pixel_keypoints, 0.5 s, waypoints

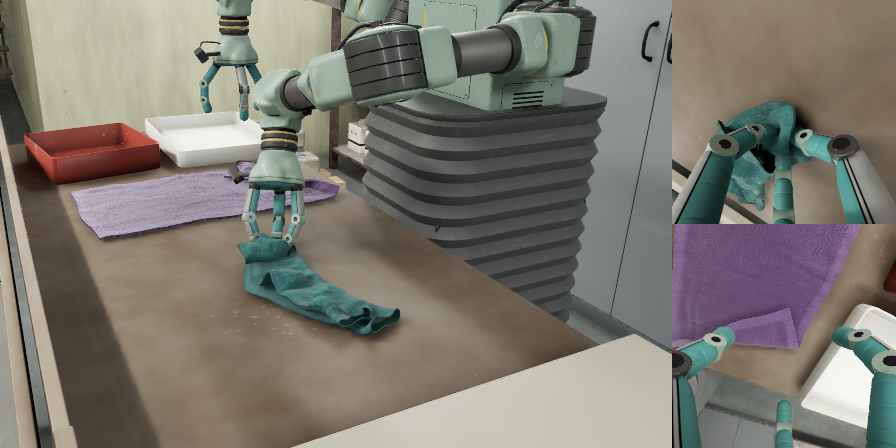R -208 -242 1367, -2 93 36, -37 -35 86, 107, tips 0 -62 147, 53 31 147, -53 31 147. L -99 32 1050, -4 100 -6, 3 6 100, 14, tips 0 12 147, 14 -9 148, -14 -9 148. Base. Camera 440, 2 -93 -37

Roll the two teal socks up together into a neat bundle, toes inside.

R399238500408336498394317502i500500500m500500500 L442422501439533495437532508t500484494i480512490m520512489 B500500500
